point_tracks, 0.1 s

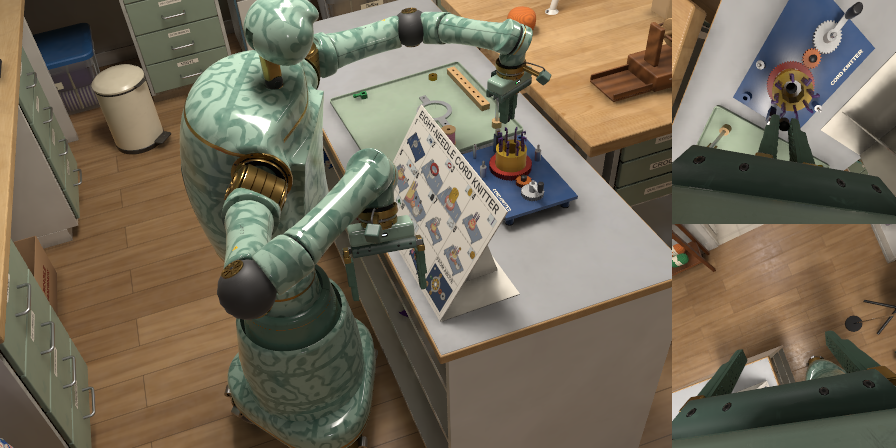R 94 112 1279, 16 94 31, -98 17 -3, 110. L 422 -266 1776, 10 73 67, -76 49 -43, 14. Base. Camera 1241, -12 -73 -68
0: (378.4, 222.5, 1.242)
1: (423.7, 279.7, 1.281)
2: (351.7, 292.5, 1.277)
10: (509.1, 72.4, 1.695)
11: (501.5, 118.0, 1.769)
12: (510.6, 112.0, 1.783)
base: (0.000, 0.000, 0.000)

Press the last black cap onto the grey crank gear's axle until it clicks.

0: (378.4, 222.8, 1.242)
1: (423.7, 279.9, 1.280)
2: (351.7, 292.7, 1.277)
10: (527.9, 79.9, 1.657)
11: (521.2, 125.6, 1.731)
12: (528.0, 120.0, 1.744)
